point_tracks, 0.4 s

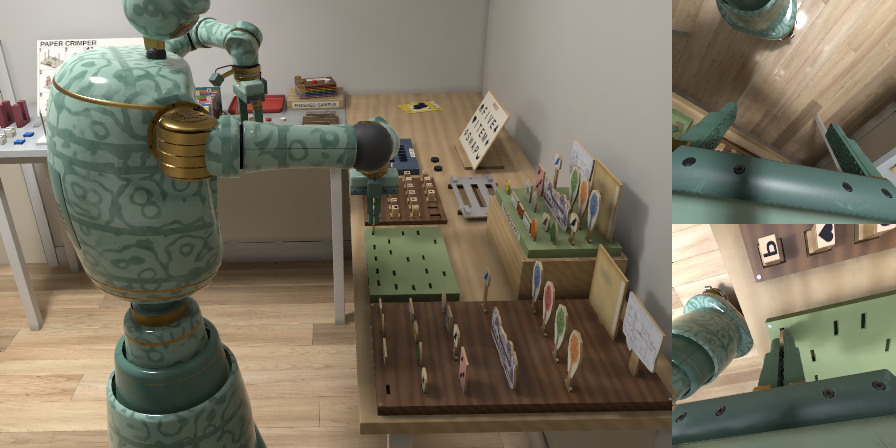R 91 -14 1537, 2 88 47, 100 -2 -1, 3. L -213 -249 1611, 2 88 47, -42 -41 81, 110. Base. Camera 748, -2 -88 -47
0: (372.9, 171.3, 1.481)
1: (367.9, 217.3, 1.537)
2: (377.4, 217.1, 1.537)
10: (246.2, 77.2, 1.555)
11: (242.6, 117.1, 1.663)
12: (258.8, 132.1, 1.558)
base: (0.000, 0.000, 0.000)

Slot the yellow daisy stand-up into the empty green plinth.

0: (372.9, 178.4, 1.489)
1: (368.5, 224.0, 1.545)
2: (376.8, 223.8, 1.545)
10: (246.1, 77.2, 1.554)
11: (242.5, 117.1, 1.663)
12: (258.7, 132.1, 1.558)
